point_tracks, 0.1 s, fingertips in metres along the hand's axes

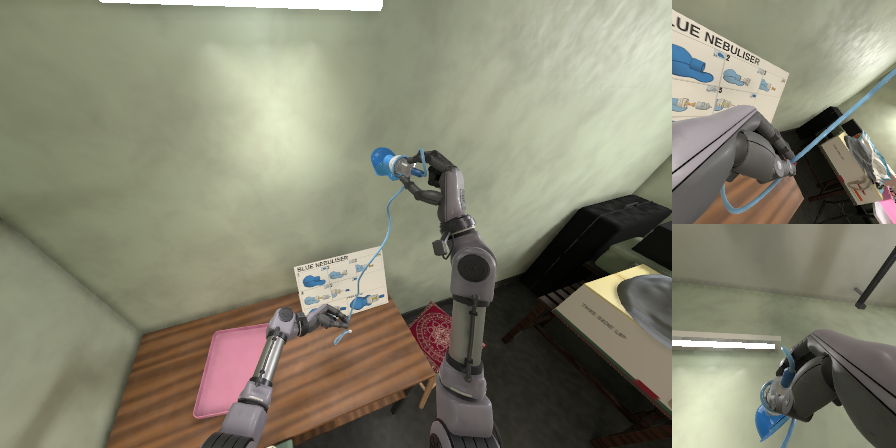R 162 -118 489, -66 -52 55, 34 -85 -40, 26, tips 14 25 125, 22 65 125, 5 68 126, -12 43 56, -28 40 51. L 30 339 773, 94 34 -3, -18 43 -89, 0, tips 15 -37 126, 21 -53 126, 5 -51 127, -12 -43 56, -28 -40 51. Base. Head 6 40. Camera 1028, 0 -77 -64
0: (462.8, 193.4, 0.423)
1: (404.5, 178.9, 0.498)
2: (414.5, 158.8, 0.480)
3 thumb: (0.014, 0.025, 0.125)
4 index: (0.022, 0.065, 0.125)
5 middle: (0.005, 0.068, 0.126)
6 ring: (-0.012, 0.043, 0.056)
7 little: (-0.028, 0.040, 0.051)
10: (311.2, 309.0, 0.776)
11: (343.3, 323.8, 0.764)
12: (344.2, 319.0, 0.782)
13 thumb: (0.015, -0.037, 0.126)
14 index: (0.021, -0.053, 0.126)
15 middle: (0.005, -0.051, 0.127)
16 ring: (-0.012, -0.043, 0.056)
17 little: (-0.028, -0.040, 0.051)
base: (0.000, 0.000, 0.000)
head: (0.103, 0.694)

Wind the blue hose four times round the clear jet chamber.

0: (462.8, 193.4, 0.423)
1: (406.1, 175.8, 0.495)
2: (413.0, 162.0, 0.483)
3 thumb: (0.019, 0.062, 0.111)
4 index: (0.021, 0.048, 0.119)
5 middle: (0.005, 0.049, 0.118)
7 little: (-0.027, 0.040, 0.051)
10: (311.2, 309.0, 0.776)
11: (343.3, 323.8, 0.764)
12: (344.2, 319.1, 0.782)
13 thumb: (0.016, -0.055, 0.120)
14 index: (0.020, -0.045, 0.123)
15 middle: (0.005, -0.043, 0.123)
17 little: (-0.027, -0.039, 0.051)
head: (0.101, 0.694)
